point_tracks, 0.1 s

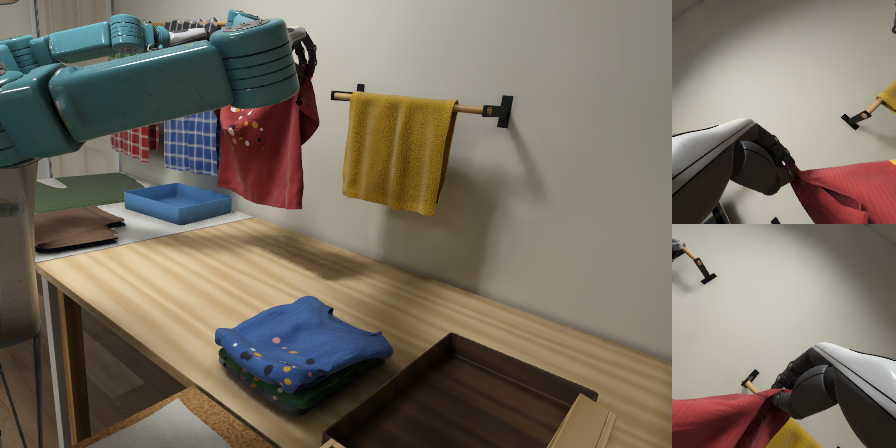R -67 -333 1005, 34 46 82, 39 -86 32, 0, tips 16 43 123, 23 53 125, 4 52 123. L -300 -404 1181, 52 52 68, -55 81 -20, 0, tips 15 -44 122, 22 -58 125, 4 -56 124. Base. Camera 462, 8 -96 -28
0: (280.2, 24.8, 0.906)
1: (302.3, 73.0, 1.001)
2: (306.0, 66.0, 1.008)
3: (0.016, 0.043, 0.123)
4: (0.023, 0.053, 0.125)
5: (0.004, 0.052, 0.123)
10: (182.4, 26.6, 1.100)
11: (215.0, 67.5, 1.179)
12: (219.7, 61.7, 1.183)
13: (0.015, -0.044, 0.122)
14: (0.022, -0.058, 0.125)
15: (0.004, -0.056, 0.124)
base: (0.000, 0.000, 0.000)

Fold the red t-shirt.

0: (279.9, 24.1, 0.905)
1: (302.0, 72.5, 1.000)
2: (305.8, 65.4, 1.007)
3: (0.018, 0.058, 0.116)
4: (0.020, 0.041, 0.120)
5: (0.005, 0.049, 0.122)
10: (182.0, 25.9, 1.099)
11: (214.7, 66.8, 1.178)
12: (219.4, 61.0, 1.182)
13: (0.017, -0.058, 0.116)
14: (0.020, -0.046, 0.120)
15: (0.005, -0.052, 0.122)
